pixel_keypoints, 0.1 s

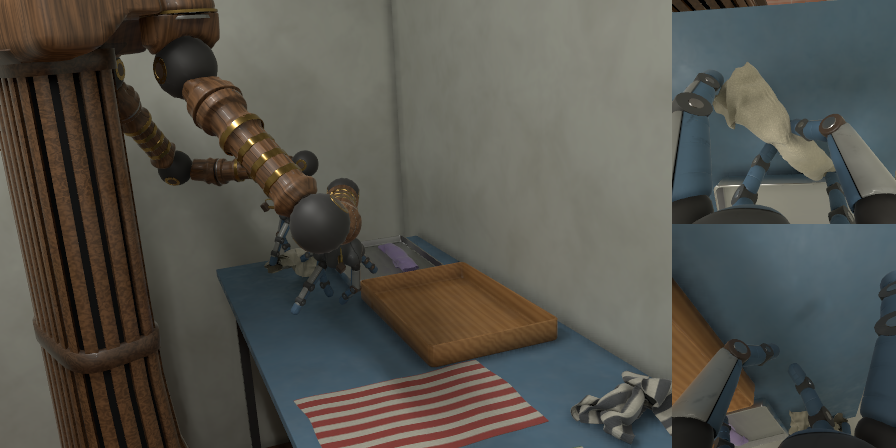R 1 181 1773, -6 89 45, -72 -35 59, 25, tips 0 -22 179, 146 0 157, 0 22 179, -146 0 158. L -124 93 2125, -11 97 22, -85 -21 49, 32, tips 0 24 179, 116 0 177, 0 -27 179, -116 0 177. Base. Camera 725, -8 -96 -26

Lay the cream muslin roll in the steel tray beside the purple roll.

R502543500507609499492597501i500500500m500501501r500500500 L464486504453541500464544506t500491496i500500500m500515493r500500500 B500500500
